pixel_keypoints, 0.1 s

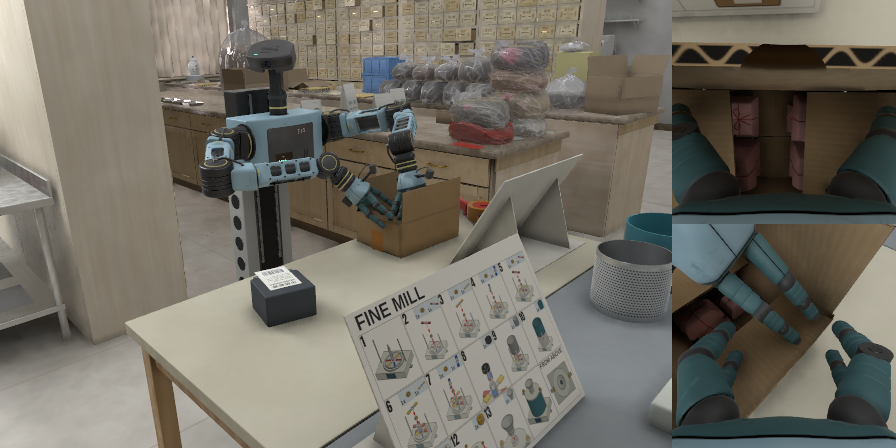R 144 -31 1550, 78 61 12, -11 33 -94, 100, tips 19 -58 131, 19 58 131, -19 58 131, -19 -58 131. L 245 -26 1585, 24 97 7, -76 23 -60, 112, tips 18 94 113, 19 -94 113, -19 -96 111, -19 96 112. Base. Camera 1396, -3 -95 -33

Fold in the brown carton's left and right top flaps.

R516445500549473502548494497t500500500i500501500m500500500r500500500 L572429501567495503594480499t500500500i500500500m500504504r500498501 B500500500
